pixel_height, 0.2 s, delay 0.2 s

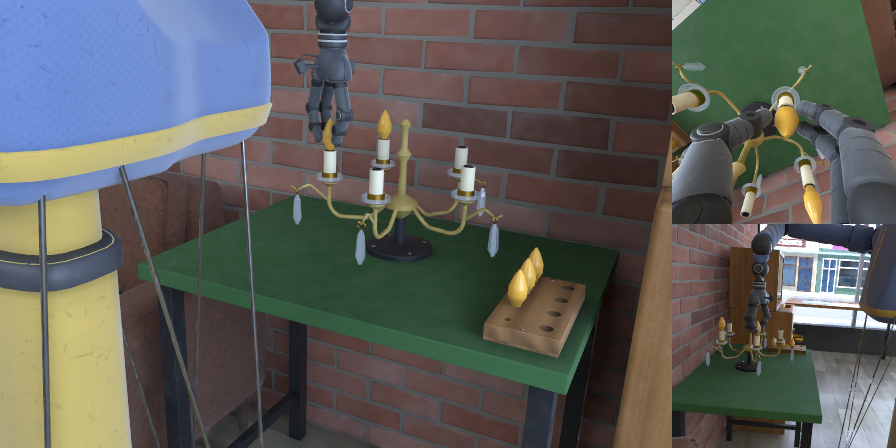R -6 266 1409, 0 100 0, -46 0 89, 32, tips 0 -28 177, 15 26 178, -15 28 178. Base. Camera 520, 1 32 95, 100 -2 0

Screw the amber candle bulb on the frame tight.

R330132255500408500503t500498500i500502501m500500500 B500500500
